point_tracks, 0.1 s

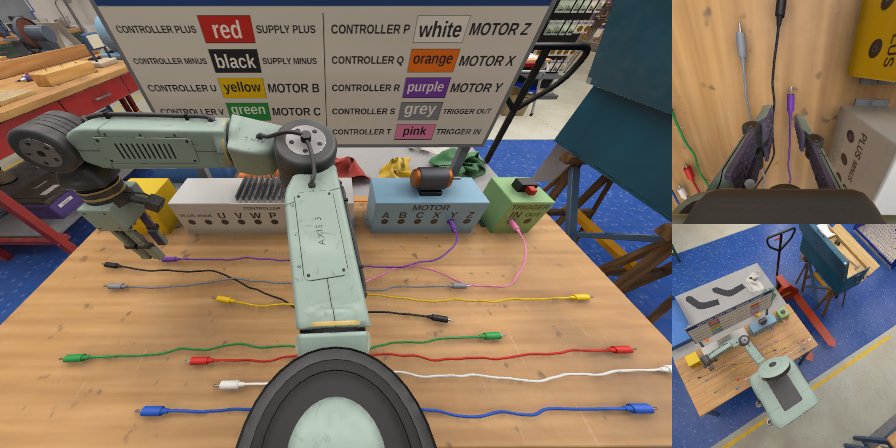R -411 49 508, -1 69 72, -2 -72 69, 28. Base. Head 0 46. Camera 477, 0 -69 -72
0: (117.2, 204.7, 0.421)
1: (147.7, 253.0, 0.491)
2: (159.2, 236.5, 0.524)
base: (0.000, 0.000, 0.000)
head: (0.002, 0.807)

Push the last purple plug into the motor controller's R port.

0: (128.3, 211.1, 0.443)
1: (156.0, 255.8, 0.514)
2: (165.7, 241.0, 0.544)
head: (0.005, 0.805)
